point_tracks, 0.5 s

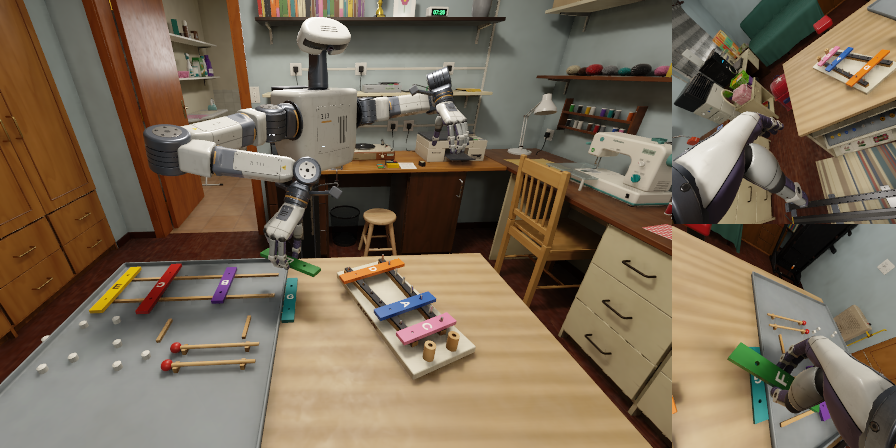R -118 90 757, 0 90 45, -53 38 -76, 26, tips 16 26 124, 23 67 126, 7 67 125, -10 42 56, -22 41 51. L 361 -260 1007, 1 89 45, -26 -43 86, 96, tips 15 12 123, 21 -106 124, 4 -106 125, -13 -107 122, -28 -104 102. Base. Camera 533, -1 -89 -45
0: (284.4, 215.5, 0.703)
1: (293.9, 254.6, 0.774)
2: (282.1, 263.2, 0.739)
3: (0.016, 0.026, 0.124)
4: (0.023, 0.067, 0.126)
5: (0.007, 0.067, 0.125)
6: (-0.010, 0.042, 0.056)
7: (-0.022, 0.041, 0.051)
10: (448.8, 106.9, 0.952)
11: (433.5, 141.7, 1.057)
12: (453.4, 149.1, 0.957)
13: (0.015, 0.012, 0.123)
14: (0.021, -0.106, 0.124)
15: (0.004, -0.106, 0.125)
16: (-0.013, -0.107, 0.122)
17: (-0.028, -0.104, 0.102)
base: (0.000, 0.000, 0.000)

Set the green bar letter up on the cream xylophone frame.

0: (327.3, 216.7, 0.693)
1: (329.4, 257.0, 0.761)
2: (327.1, 263.9, 0.733)
3: (0.016, 0.038, 0.121)
4: (0.023, 0.061, 0.124)
5: (0.006, 0.063, 0.124)
6: (-0.011, 0.042, 0.057)
7: (-0.021, 0.041, 0.052)
10: (448.8, 107.0, 0.953)
11: (433.6, 141.8, 1.057)
12: (453.5, 149.1, 0.957)
